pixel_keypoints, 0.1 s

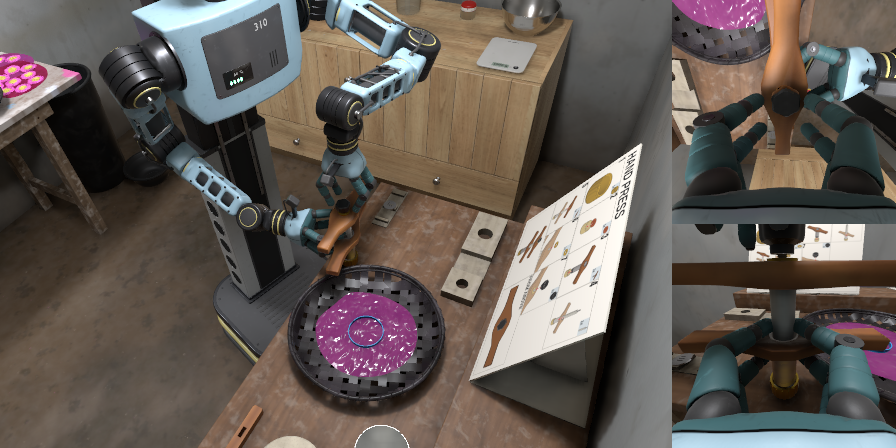R 18 25 1164, 95 18 -27, -32 70 -64, 16, tips 19 -17 130, 19 16 129, -19 20 130, -19 -20 130. L 23 -55 1101, 7 70 71, -91 -24 33, 40, tips 19 28 131, 19 -28 131, -19 -28 131, -19 28 131. Base. Camera 1745, -8 -69 -72

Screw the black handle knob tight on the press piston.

R457500500508509496505520504t500530485i500455460m500450454r500550456 L498392502490465489517455514t500500500i500500500m500500500r500500500 B500500500
